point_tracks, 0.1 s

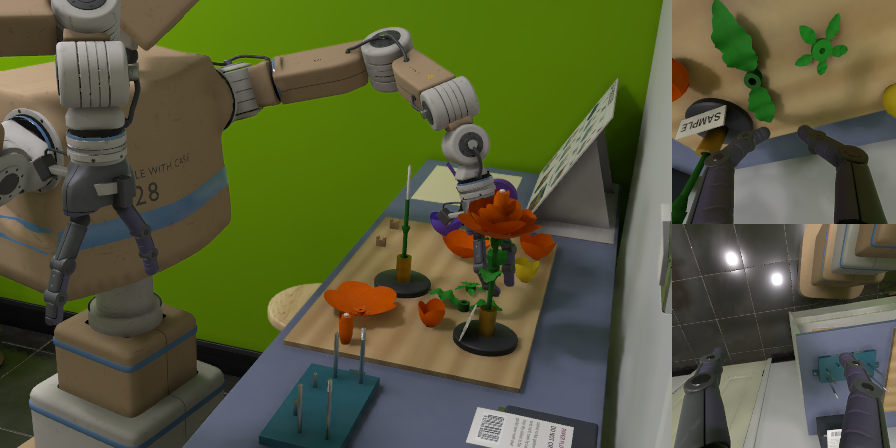R -254 68 939, -4 93 36, 50 -30 81, 126, tips 0 -74 146, 0 74 147. L 272 97 1398, 27 96 12, 61 -27 75, 31, tips 0 24 146, 0 -24 147. Base. Camera 651, 4 -93 -36
0: (98.4, 181.9, 0.896)
1: (54.1, 309.9, 0.880)
2: (149.7, 262.7, 0.999)
3: (0.000, -0.074, 0.146)
4: (0.000, 0.074, 0.147)
10: (482.2, 212.0, 1.384)
11: (507.6, 276.9, 1.417)
12: (493.2, 286.7, 1.379)
13: (0.000, 0.024, 0.146)
14: (0.000, -0.024, 0.147)
base: (0.000, 0.000, 0.000)

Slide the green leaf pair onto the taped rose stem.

0: (98.3, 182.0, 0.896)
1: (54.1, 310.0, 0.880)
2: (149.6, 262.8, 0.999)
10: (479.3, 211.1, 1.382)
11: (504.5, 275.9, 1.417)
12: (490.5, 285.9, 1.378)
